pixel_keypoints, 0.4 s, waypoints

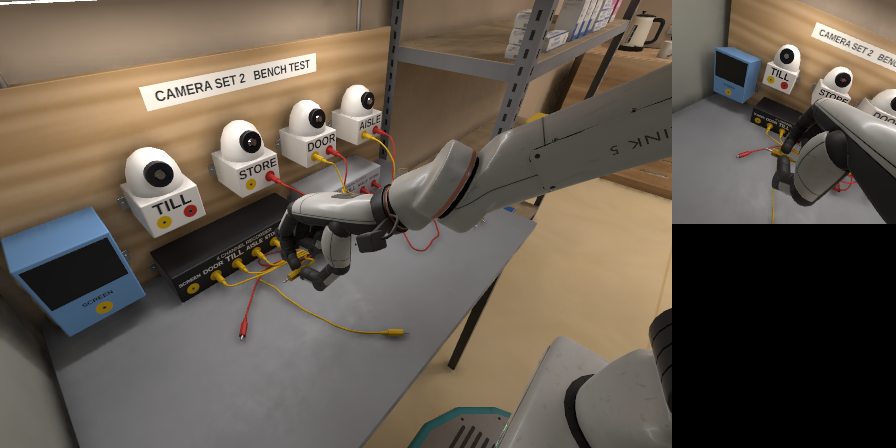R -61 83 531, -35 77 53, -69 -59 41, 0, tips 24 53 154, 26 78 156, 9 64 88, -15 62 79, -32 59 72. Base. Camera 1344, 0 -78 -63

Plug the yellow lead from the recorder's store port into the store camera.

R487452492460535511457521517t505525486i505478485m500500499r500500500l501500499
